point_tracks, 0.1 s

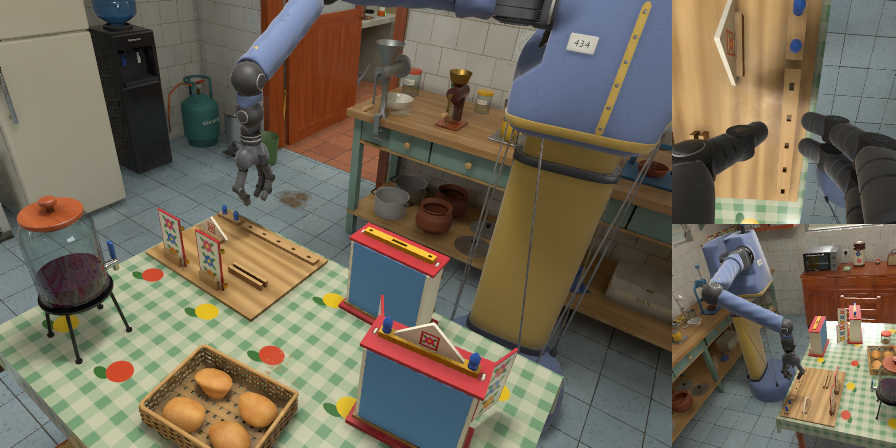R -254 -87 1425, -5 84 54, 59 -41 70, 33, tips 0 -28 177, 15 27 178, -15 27 178. Base. Camera 880, 6 -84 -55
0: (251.1, 159.4, 1.360)
1: (246.6, 198.1, 1.406)
2: (258.9, 191.8, 1.443)
3: (0.000, -0.028, 0.177)
4: (0.015, 0.027, 0.178)
5: (-0.015, 0.027, 0.178)
base: (0.000, 0.000, 0.000)

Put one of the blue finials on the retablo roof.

0: (238.2, 158.5, 1.401)
1: (233.9, 196.1, 1.447)
2: (246.2, 190.1, 1.484)
3: (0.000, -0.029, 0.177)
